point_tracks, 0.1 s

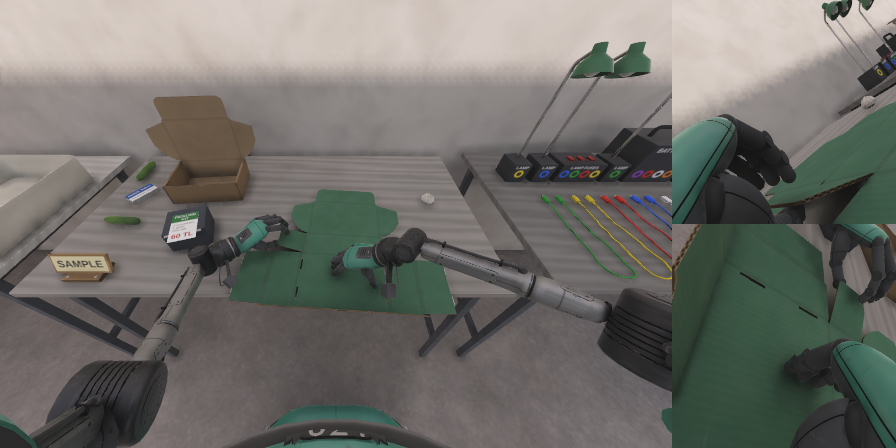R 51 149 651, 1 63 77, -94 -27 23, 96, tips 16 -12 123, 21 106 124, 4 106 125, -13 107 122, -28 104 102. L -164 39 726, 59 11 80, -51 82 27, 21, tips 17 -34 122, 21 -66 124, 4 -73 124, -12 -76 122, -27 -78 109. Base. Head 0 43. Camera 1375, 0 -69 -72
0: (356.3, 253.9, 0.558)
1: (374.0, 283.9, 0.638)
2: (334.0, 270.3, 0.664)
3: (0.016, -0.012, 0.123)
4: (0.021, 0.106, 0.124)
5: (0.004, 0.106, 0.125)
6: (-0.013, 0.107, 0.122)
7: (-0.028, 0.104, 0.102)
10: (247.0, 232.9, 0.631)
11: (278.8, 241.0, 0.732)
12: (284.7, 230.4, 0.721)
13: (0.017, -0.034, 0.122)
14: (0.021, -0.066, 0.124)
15: (0.004, -0.073, 0.124)
16: (-0.012, -0.076, 0.122)
17: (-0.027, -0.078, 0.109)
base: (0.000, 0.000, 0.000)
head: (0.000, 0.750)

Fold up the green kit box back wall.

0: (355.4, 251.5, 0.578)
1: (374.2, 281.7, 0.653)
2: (333.8, 272.7, 0.676)
3: (0.015, -0.011, 0.123)
10: (246.8, 232.8, 0.629)
11: (278.4, 241.3, 0.731)
12: (284.9, 229.8, 0.719)
13: (0.015, -0.021, 0.125)
14: (0.021, -0.072, 0.125)
15: (0.004, -0.070, 0.126)
16: (-0.012, -0.072, 0.122)
17: (-0.027, -0.074, 0.109)
